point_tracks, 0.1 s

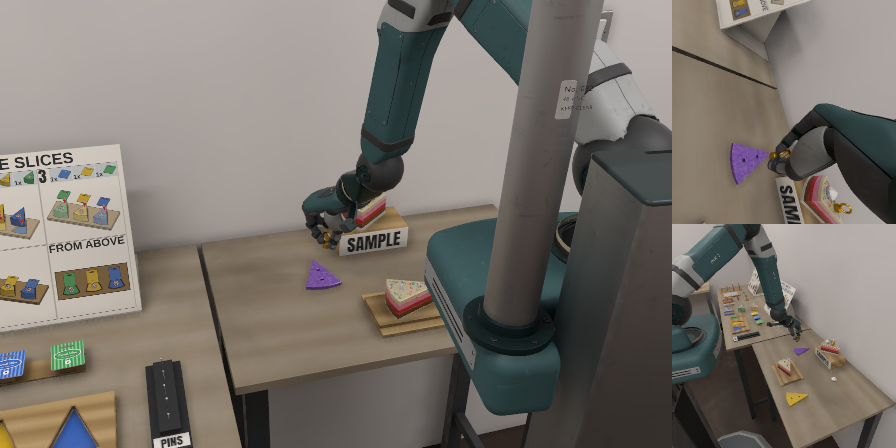R -19 29 1285, 6 72 69, -82 -36 45, 3, tips 16 33 125, 16 58 126, 6 44 66. Base. Camera 785, 2 -86 -51
0: (319.9, 189.9, 1.203)
1: (329.9, 241.2, 1.280)
2: (319.6, 236.5, 1.290)
3: (0.016, 0.033, 0.125)
4: (0.016, 0.058, 0.126)
5: (0.006, 0.044, 0.066)
base: (0.000, 0.000, 0.000)

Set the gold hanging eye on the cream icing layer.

0: (347.2, 197.6, 1.186)
1: (355.3, 249.4, 1.262)
2: (346.6, 245.1, 1.272)
3: (0.017, 0.039, 0.123)
4: (0.017, 0.052, 0.124)
